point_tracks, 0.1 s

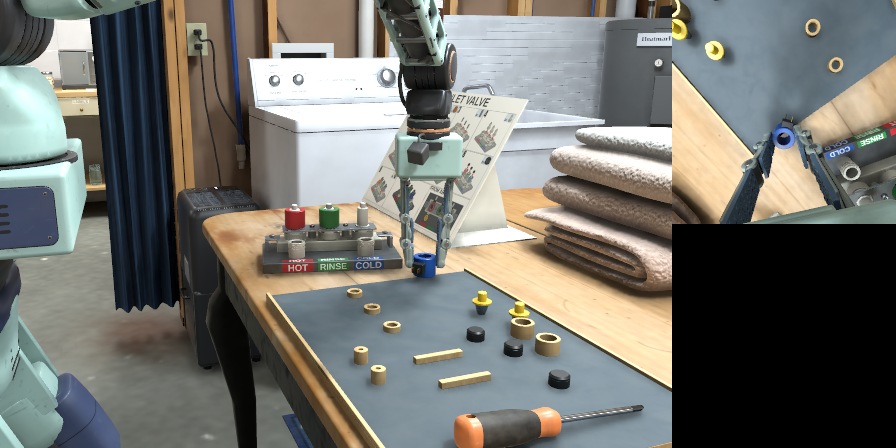R 138 44 1038, 1 97 25, -100 0 3, 34. Camera 1112, 0 -97 -25
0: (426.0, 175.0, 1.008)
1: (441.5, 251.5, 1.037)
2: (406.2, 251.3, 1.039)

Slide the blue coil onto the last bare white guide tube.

0: (425.8, 158.5, 1.002)
1: (440.3, 236.4, 1.028)
2: (407.0, 235.0, 1.037)
